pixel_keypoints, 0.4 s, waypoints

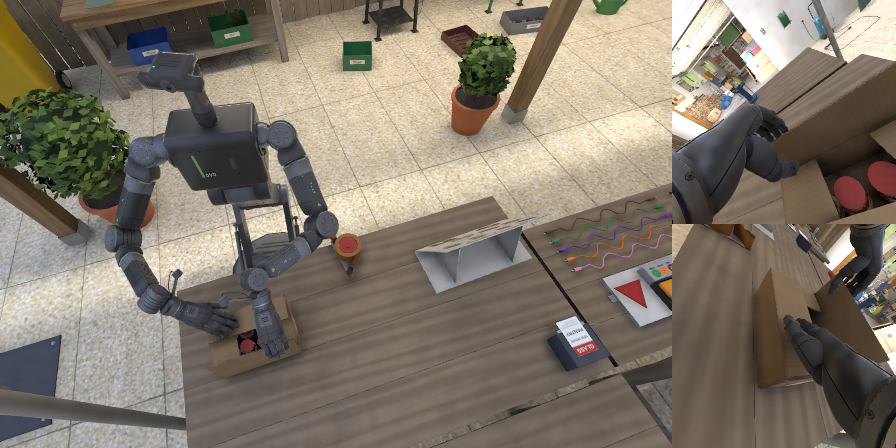R -436 336 1224, 10 55 83, 98 11 -19, 31, tips 55 104 74, 27 143 97, 5 156 99, -18 144 96, -40 122 87. L -199 376 1083, 14 73 67, -29 -61 73, 46, tips 15 -16 125, 21 -78 125, 4 -77 125, -13 -78 122, -28 -79 109. Base. Camera 1281, -5 -54 -84

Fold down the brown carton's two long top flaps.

R362624503370639502381643504t500500500i500500500m497492509r501499502l500503496 L423636511432654509435677518t500500500i500500500m500500500r500500500l501500500 B500500500
